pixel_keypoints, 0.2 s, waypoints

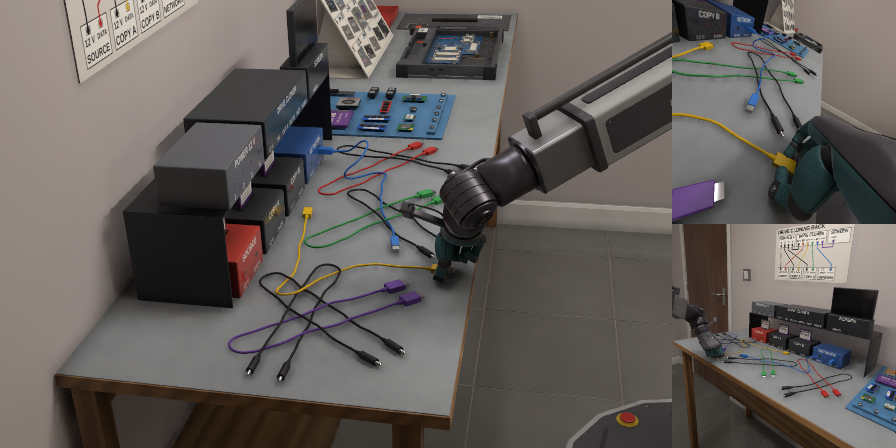R 178 86 1526, -17 87 47, 27 -41 87, 0, tips 18 34 104, 19 61 104, 7 32 69, -8 28 64, -17 31 56. Base. Camera 777, -4 -89 -46

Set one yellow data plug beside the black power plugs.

R619483500602579500604571500t500499500i499501500m500500500r499500500l501500500 B500500500
